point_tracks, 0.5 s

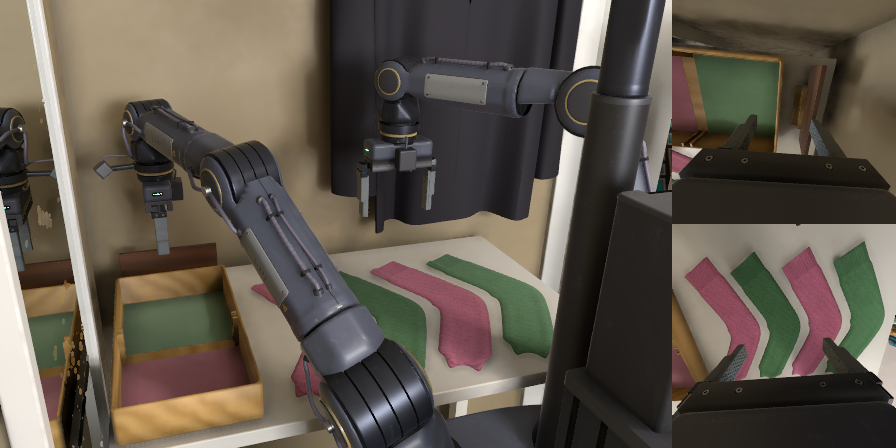R 106 -33 1091, 0 93 37, 95 -11 28, 110. L -324 28 1136, -1 93 37, -30 -36 89, 76. Base. Camera 580, 1 -93 -38
0: (397.2, 138.9, 1.046)
1: (360.2, 208.3, 1.073)
2: (427.5, 200.9, 1.109)
10: (154.5, 176.2, 1.092)
11: (159.9, 228.5, 1.179)
12: (162.3, 248.0, 1.094)
base: (0.000, 0.000, 0.000)

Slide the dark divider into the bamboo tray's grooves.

0: (398.5, 138.4, 1.044)
1: (361.3, 208.0, 1.071)
2: (428.7, 200.6, 1.107)
10: (155.5, 175.4, 1.089)
11: (160.7, 227.7, 1.177)
12: (163.2, 247.3, 1.092)
base: (0.005, 0.006, -0.006)
